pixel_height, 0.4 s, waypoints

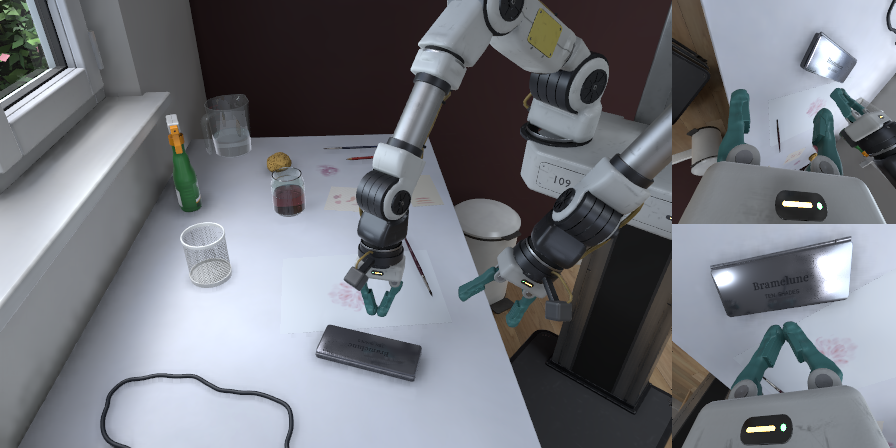R 51 568 601, -4 99 -16, -97 0 24, 0. L 214 528 558, -50 87 8, -85 -50 14, 72. Camera 635, -2 56 83, 100 3 0

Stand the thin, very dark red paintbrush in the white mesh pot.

R397271069518479497540 L488304106
